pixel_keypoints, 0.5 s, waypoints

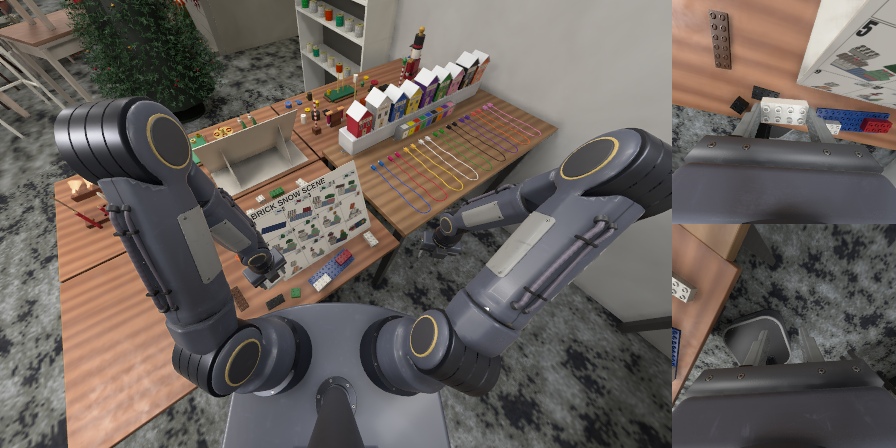R 324 112 780, 0 53 85, 98 18 -12, 42. L -202 175 722, 0 53 85, 72 -59 37, 62. Base. Head 0 58. Camera 834, 0 -53 -85

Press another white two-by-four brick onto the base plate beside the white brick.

R605522500 L473551598484560580468581589 B500500500 E500499
